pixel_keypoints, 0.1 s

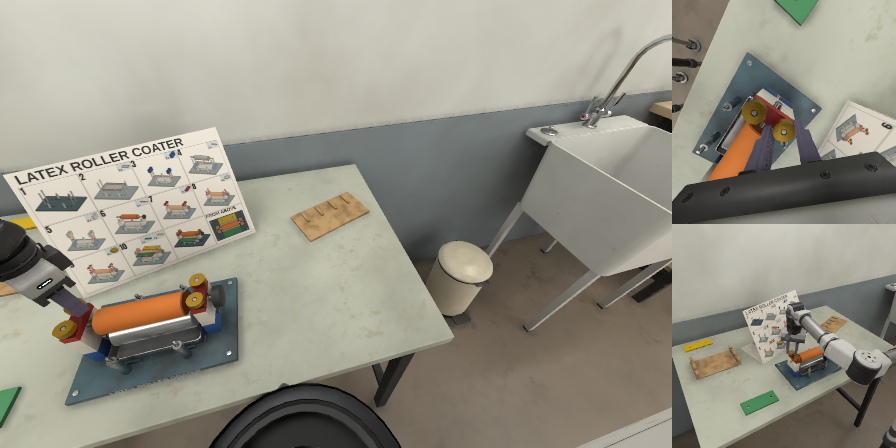R -474 145 482, 0 71 71, -90 -31 30, 29. Base. Head -15 45. Camera 579, 0 -71 -71

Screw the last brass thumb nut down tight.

R182559500244624504232612496 B500500500
